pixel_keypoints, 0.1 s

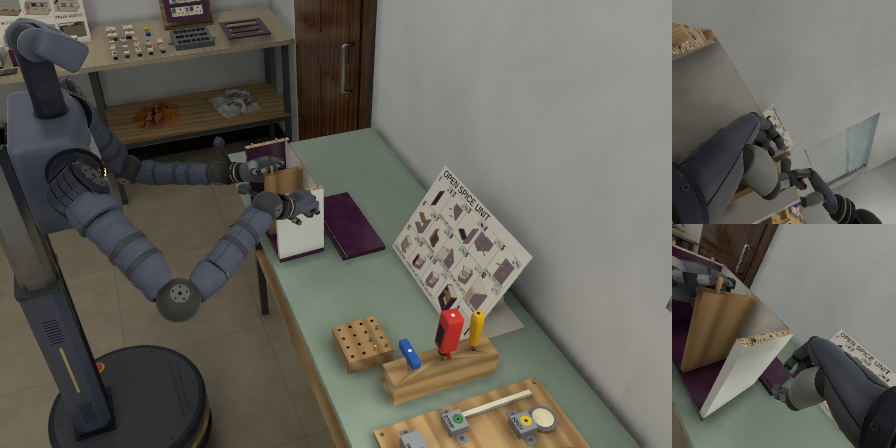R -92 -20 1665, 11 53 84, 59 -71 37, 8, tips 15 31 124, 15 63 125, 6 44 74, -10 41 66, -22 39 60. L -179 -156 1749, 48 26 -84, -85 35 -38, 6, tips 18 -30 106, 18 -59 108, 7 -44 69, -10 -41 61, -21 -40 56. Base. Camera 2086, 1 -78 -63

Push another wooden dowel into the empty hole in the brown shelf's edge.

R458450500461495499470480501t500501500i500500500m500500500l500500500 L422406499432420498442413500t500502500i500494500m500501503r500501503l500500502 B500500500
